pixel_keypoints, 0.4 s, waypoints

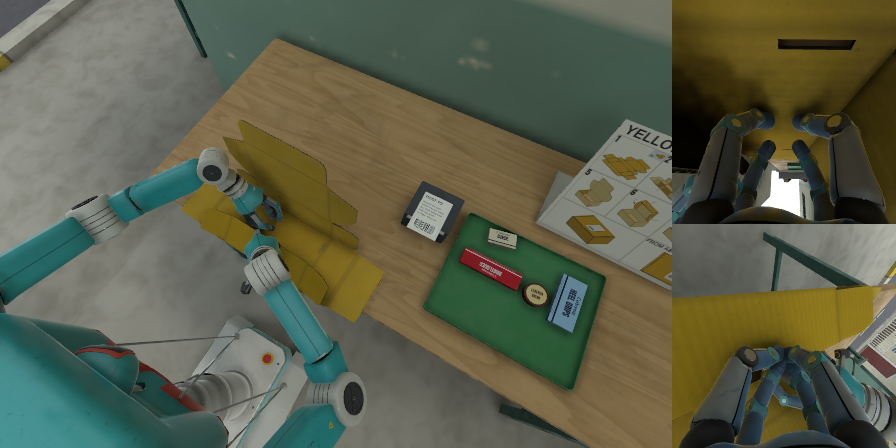R -192 46 829, -28 -22 93, -25 -92 -30, 3, tips 0 -8 123, 5 0 124, 0 9 123, -5 0 123. L -176 -7 887, 51 60 61, -9 -67 73, 29, tips 0 21 122, 22 0 123, 0 -22 123, -21 0 124. Base. Camera 1632, -4 -38 -92

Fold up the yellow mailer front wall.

R433544521430526517428518520t500524483i467500472m500468474r531500473 L407457525437486534436513511t500528506i535500504m500500500r500500500 B500500499
